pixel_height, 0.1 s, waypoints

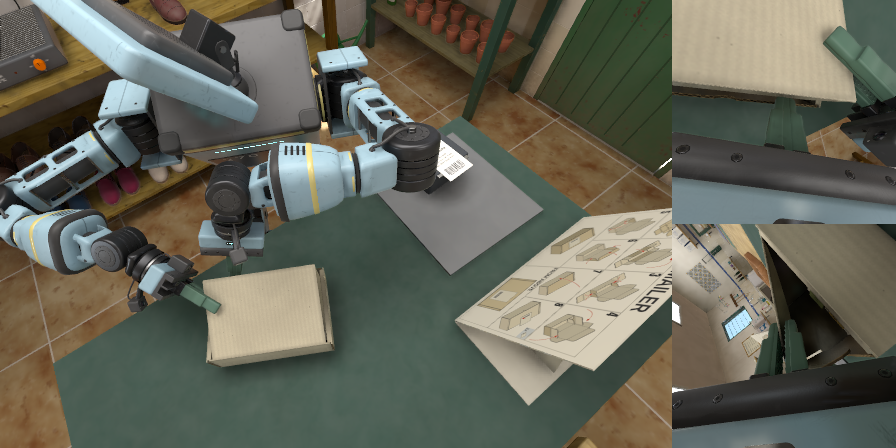R -273 615 180, 84 31 -45, -8 88 46, 5. L -246 628 248, -21 91 -36, -97 -24 -5, 0. Base. Camera 734, -6 87 49, 100 7 0

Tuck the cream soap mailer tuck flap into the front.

R216303108487499497499 L235275105500499501500 B499500500
